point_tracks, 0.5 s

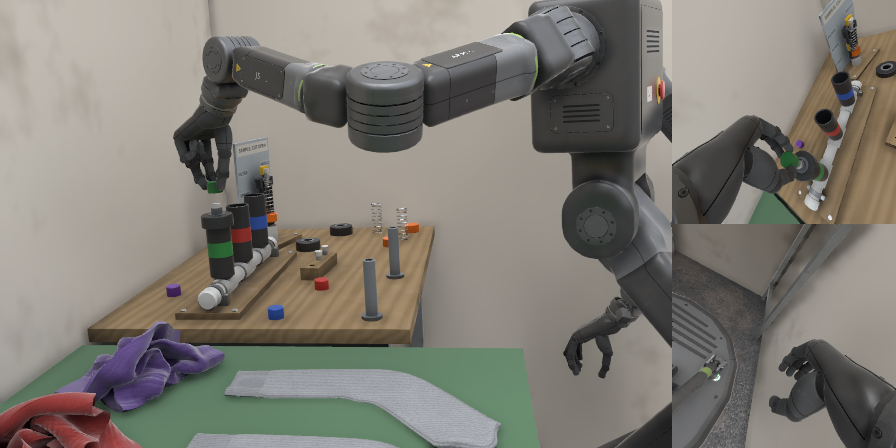R 577 333 1683, 6 98 20, -86 -5 51, 40, tips 15 20 124, 21 74 126, 4 75 125, -12 75 122, -28 77 109. L -204 -71 1236, 6 98 21, 69 11 -72, 18, tips 15 -29 124, 24 -62 126, 6 -62 125, -10 -43 56, -22 -42 51. Base. Camera 1180, -6 -98 -20
0: (588.8, 319.3, 1.659)
1: (601.9, 371.5, 1.668)
2: (574.8, 367.4, 1.698)
3: (0.015, 0.020, 0.124)
4: (0.021, 0.074, 0.126)
5: (0.004, 0.075, 0.125)
6: (-0.012, 0.075, 0.122)
7: (-0.028, 0.077, 0.109)
10: (205.9, 108.0, 1.211)
11: (219.4, 181.2, 1.222)
12: (206.5, 179.7, 1.249)
13: (0.015, -0.029, 0.124)
14: (0.024, -0.062, 0.126)
15: (0.006, -0.062, 0.125)
16: (-0.010, -0.043, 0.056)
17: (-0.022, -0.042, 0.051)
base: (0.000, 0.000, 0.000)

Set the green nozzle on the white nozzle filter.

0: (588.7, 319.3, 1.659)
1: (601.9, 371.5, 1.668)
2: (574.7, 367.4, 1.698)
4: (0.021, 0.075, 0.126)
10: (206.6, 113.6, 1.213)
11: (217.7, 186.3, 1.229)
12: (209.7, 185.3, 1.246)
13: (0.018, -0.044, 0.120)
14: (0.022, -0.053, 0.123)
15: (0.006, -0.056, 0.122)
16: (-0.011, -0.042, 0.056)
